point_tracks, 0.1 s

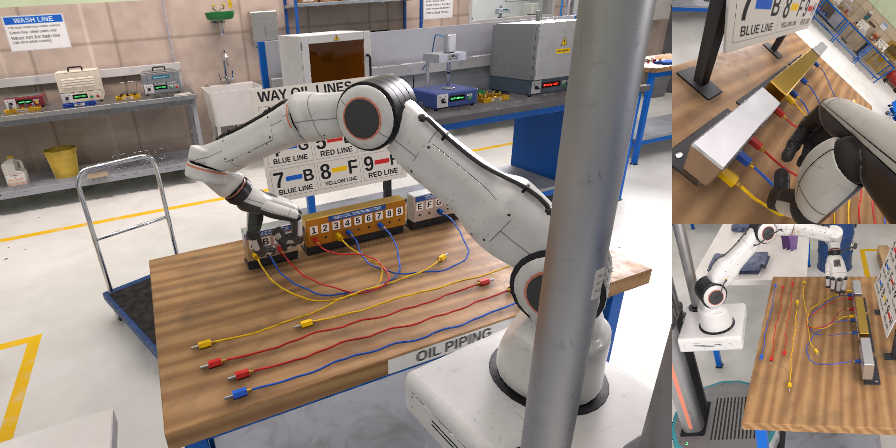R -138 72 1142, 7 92 40, 86 -26 43, 3, tips 25 49 154, 25 85 157, 9 62 105, -14 57 93, -31 56 84. Base. Camera 590, -6 -91 -41
0: (272.2, 206.8, 1.095)
1: (274.2, 253.9, 1.138)
2: (282.7, 251.3, 1.147)
3: (0.025, 0.049, 0.154)
4: (0.025, 0.085, 0.157)
5: (0.009, 0.062, 0.105)
6: (-0.014, 0.057, 0.093)
7: (-0.031, 0.056, 0.084)
base: (0.000, 0.000, 0.000)

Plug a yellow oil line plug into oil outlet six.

0: (266.1, 209.9, 1.067)
1: (269.1, 258.2, 1.108)
2: (276.9, 255.1, 1.120)
3: (0.024, 0.050, 0.154)
4: (0.025, 0.084, 0.157)
5: (0.008, 0.061, 0.105)
7: (-0.030, 0.056, 0.084)
